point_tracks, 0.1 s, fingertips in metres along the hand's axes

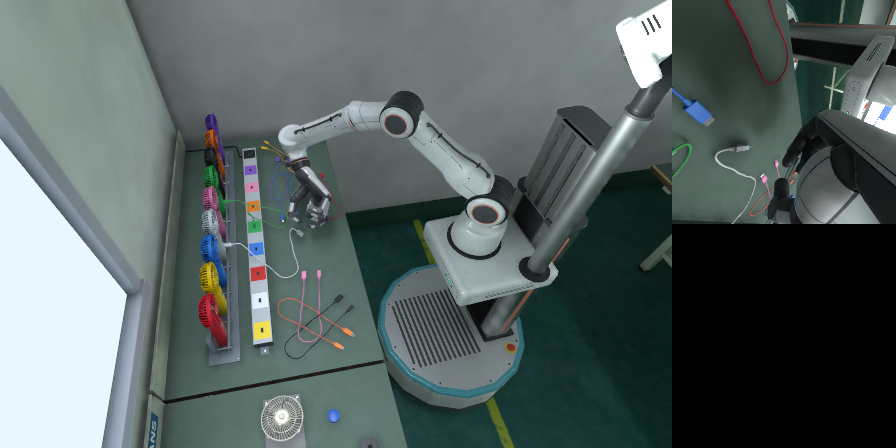R -110 8 1360, -32 94 -14, 91 35 24, 8, tips 24 45 154, 25 88 157, 9 62 106, -14 57 94, -30 56 85. Base. Camera 1137, -1 -64 -77
0: (314.2, 192.6, 1.377)
1: (298.7, 224.0, 1.357)
2: (306.4, 226.9, 1.363)
3 thumb: (0.024, 0.045, 0.154)
4 index: (0.025, 0.088, 0.157)
5 middle: (0.009, 0.062, 0.106)
6 ring: (-0.014, 0.057, 0.094)
7 little: (-0.030, 0.056, 0.085)
base: (0.000, 0.000, 0.000)

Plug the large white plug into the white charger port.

0: (310.8, 192.1, 1.370)
1: (299.1, 225.6, 1.357)
2: (306.9, 227.4, 1.367)
